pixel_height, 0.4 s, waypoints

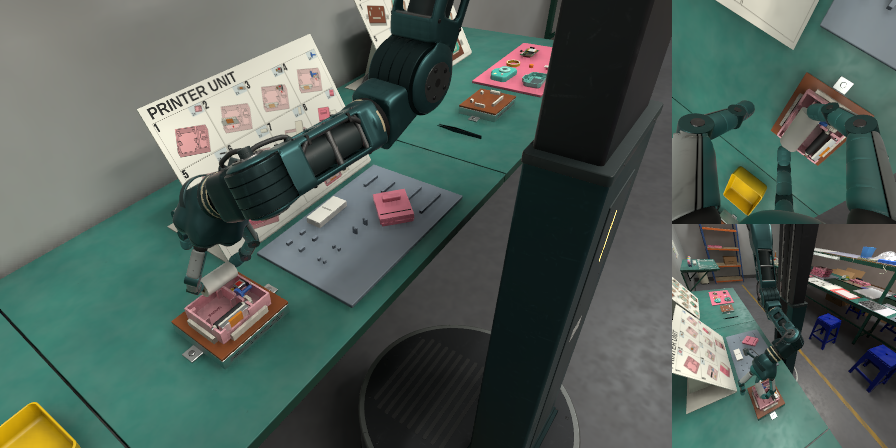R -228 488 546, -32 93 19, 70 37 -61, 69, tips 0 -48 153, 34 20 153, -35 20 152. Base. Camera 590, -5 62 79, 100 7 0

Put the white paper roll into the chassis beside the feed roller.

R197277090502500493486t500500500i493496498m506497499
